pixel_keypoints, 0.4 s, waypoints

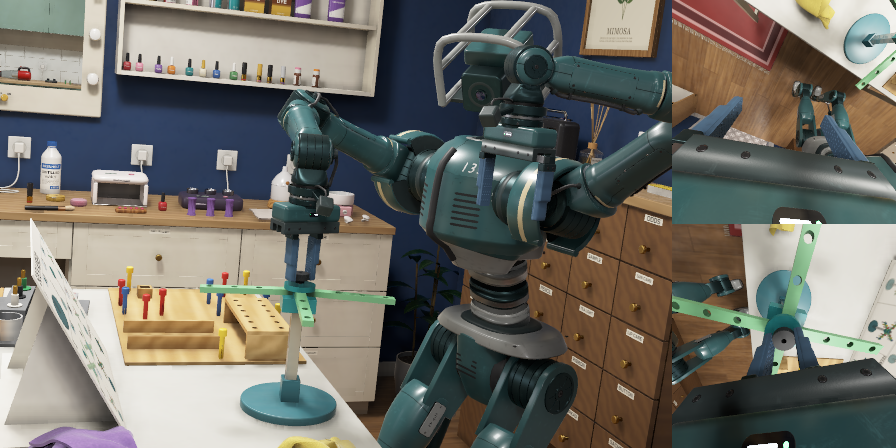R -61 84 1545, -10 98 17, -82 2 -57, 28. L 265 -29 1369, -10 98 17, -54 -20 82, 110. Base. Camera 603, 10 -98 -17

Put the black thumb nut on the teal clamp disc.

R470470500478572502449574498 L682353500
